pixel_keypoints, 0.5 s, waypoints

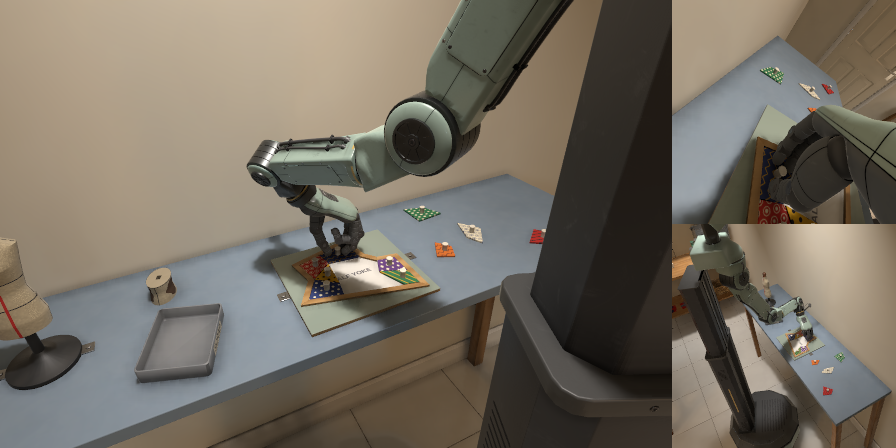R 0 52 932, 5 86 51, 96 -19 23, 19, tips 19 36 148, 31 74 150, 9 74 150, -13 48 80. Base. Camera 552, -5 -86 -51

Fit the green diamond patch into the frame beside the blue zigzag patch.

R504435494498511489515503499t500499500i500502500m500502500r500500500 B500500500
